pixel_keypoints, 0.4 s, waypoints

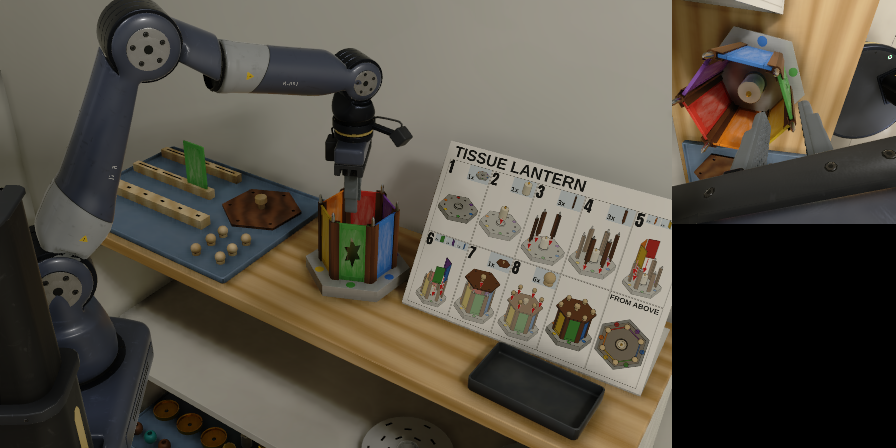R 29 -43 1297, 0 85 53, -17 53 -83, 32. Base. Camera 842, 1 -85 -53

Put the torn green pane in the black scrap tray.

R517415525518493522513517523 B500500500
